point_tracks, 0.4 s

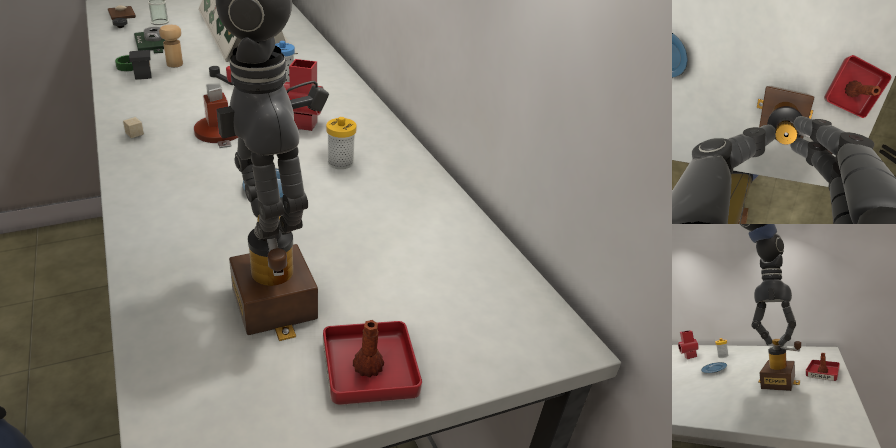R -87 -14 793, -1 80 60, 46 53 -71, 20, tips 0 -22 176, 15 22 178, -15 20 178. Base. Camera 618, 2 -80 -59
0: (260.9, 127.5, 0.722)
1: (260.2, 203.9, 0.808)
2: (272.4, 220.5, 0.779)
3: (0.000, -0.022, 0.176)
4: (0.015, 0.022, 0.178)
5: (-0.015, 0.020, 0.178)
base: (0.000, 0.000, 0.000)

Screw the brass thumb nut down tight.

0: (261.1, 127.7, 0.723)
1: (267.6, 207.1, 0.803)
2: (266.3, 217.5, 0.785)
3: (0.000, 0.005, 0.164)
4: (0.015, 0.001, 0.170)
5: (-0.015, -0.001, 0.169)
